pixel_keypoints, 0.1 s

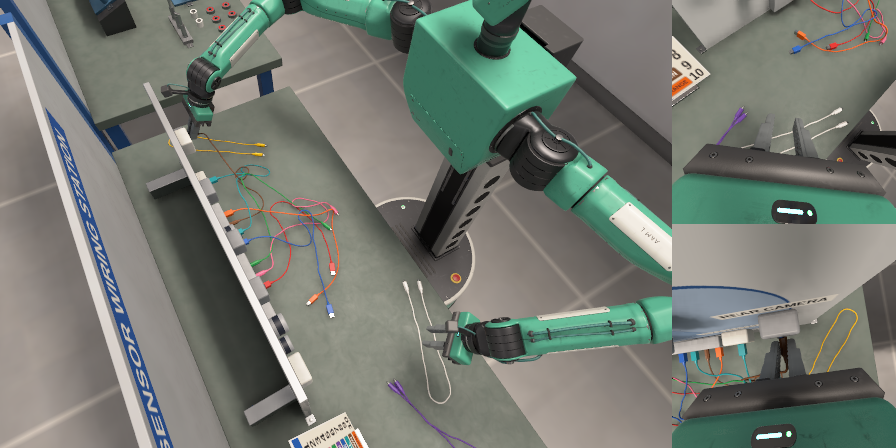R -442 -279 1271, -40 61 68, -50 -77 40, 11. L 236 281 1032, -57 19 80, 37 -81 46, 28. Base. Camera 1216, 3 -48 -88

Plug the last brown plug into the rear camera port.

R363316499357367501355360497 L631673501594657502589683502 B500500500
